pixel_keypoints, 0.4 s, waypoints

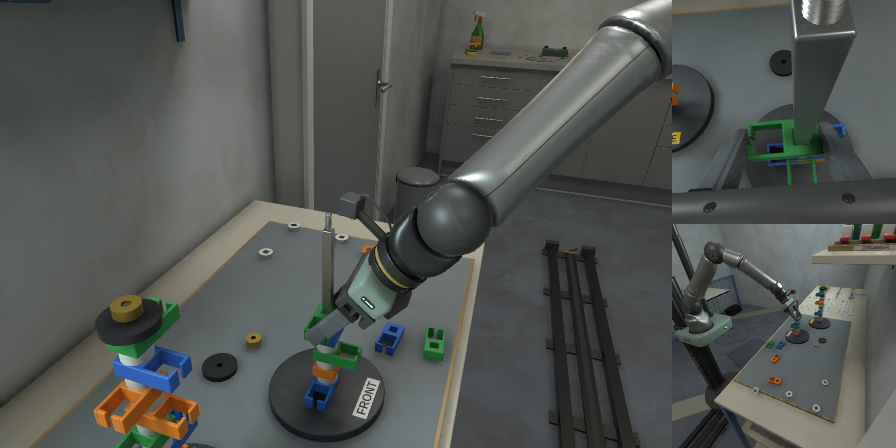R -13 123 633, -62 57 54, 33 -43 84, 61. Base. Camera 566, 2 -89 -46

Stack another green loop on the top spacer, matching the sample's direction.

R551567500475675487501607512 B500500500
